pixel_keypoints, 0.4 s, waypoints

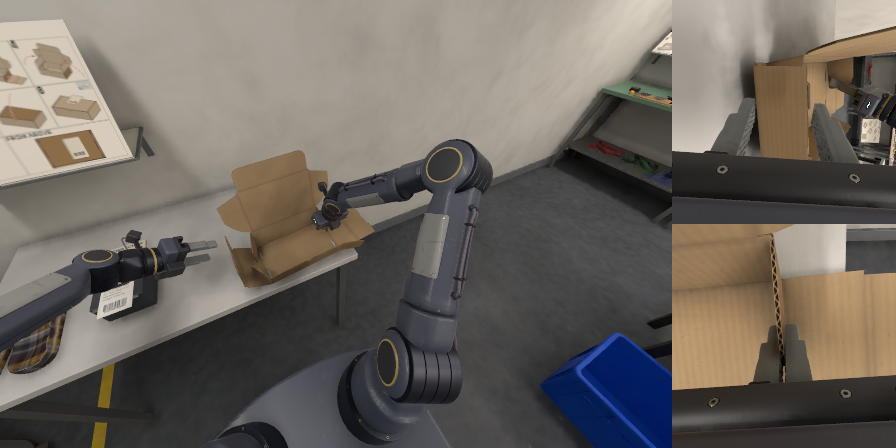R -40 7 847, -21 35 91, 86 -38 34, 2. L -361 77 656, 55 -8 83, 58 -67 -46, 50. Base. Camera 664, 0 -67 -74

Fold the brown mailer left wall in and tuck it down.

R494482501485504498492499503 L341566583389540573380561569 B500500500
